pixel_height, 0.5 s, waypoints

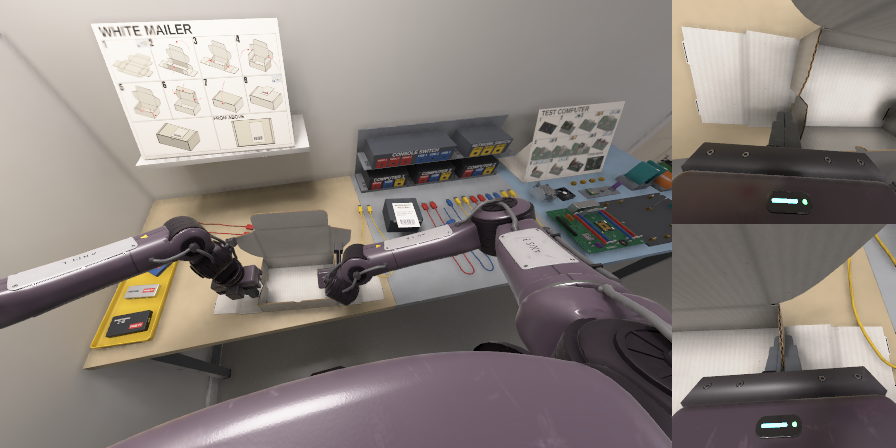R -4 670 339, -9 79 61, 99 1 13, 3. L -238 636 247, 16 99 2, 98 -16 11, 0. Base. Camera 689, 0 78 62, 100 0 0

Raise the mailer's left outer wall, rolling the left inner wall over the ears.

R334270010500500500501 L239291052499500508505 B500500500
